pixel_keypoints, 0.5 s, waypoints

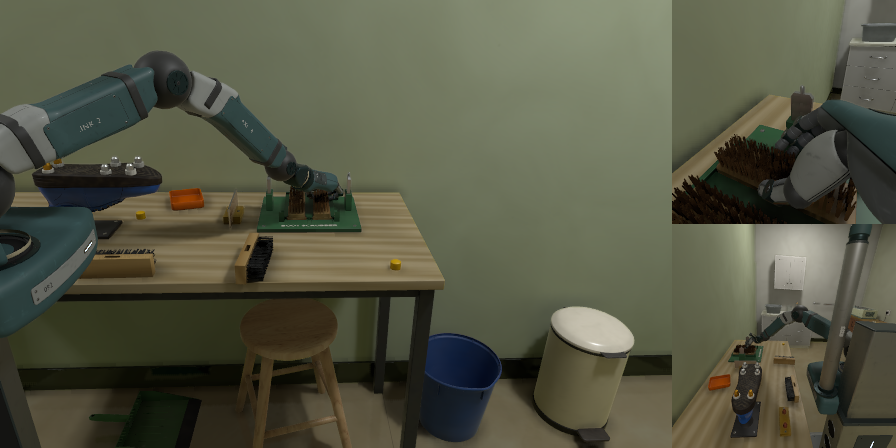R -41 -82 1346, -10 39 92, 99 -8 14, 38, tips 15 19 124, 21 73 125, 4 72 125. Base. Camera 522, 2 -91 -40

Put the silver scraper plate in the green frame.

R488424500471456500497454501t500494500i500506500m501508500
